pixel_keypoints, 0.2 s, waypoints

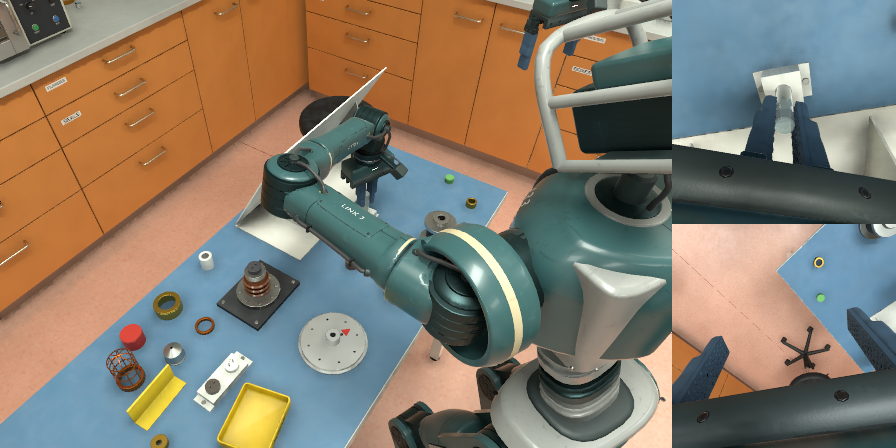R 418 -334 1000, 0 69 72, -88 34 -32, 110. L 68 -58 1162, -1 69 72, -84 39 -38, 15. Base. Camera 868, 0 -69 -72

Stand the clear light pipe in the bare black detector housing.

R728156500 L532387484524453486534446484 B500500500
